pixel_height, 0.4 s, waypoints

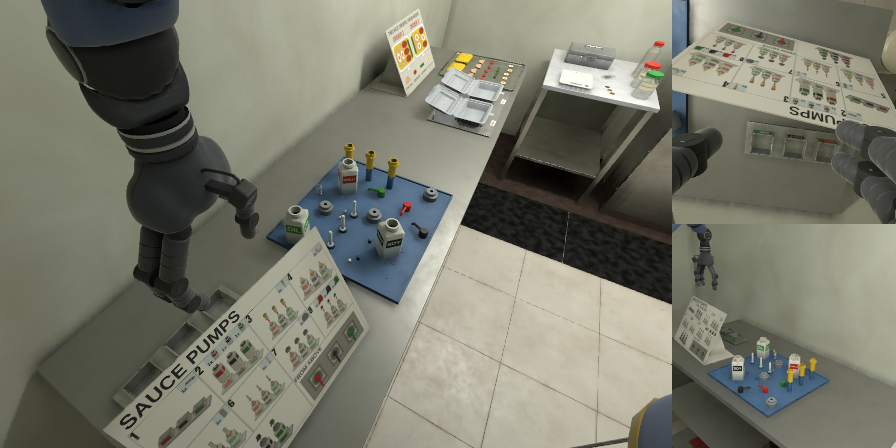R -154 345 249, 0 100 -1, -43 0 -90, 97, tips 0 -65 177, 15 54 178, -15 54 178. Base. Camera 729, 0 74 67, 100 -1 0

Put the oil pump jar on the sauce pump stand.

R256222318502490500478t500513500i500491500m500491500 B500500500
